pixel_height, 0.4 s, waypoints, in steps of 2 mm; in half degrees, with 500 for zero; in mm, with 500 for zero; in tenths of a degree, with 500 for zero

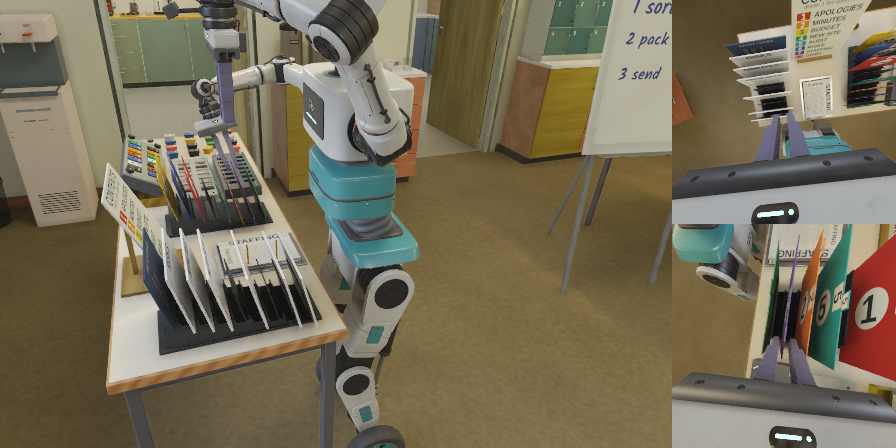R -331 592 1444, 33 91 -24, -91 24 -34, 18. L -214 273 939, 0 100 -1, -35 0 94, 14. Base. Camera 1540, 1 49 87, 100 -3 0

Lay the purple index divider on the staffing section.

R231165475500500500482 L227114634500500500500 B500500500
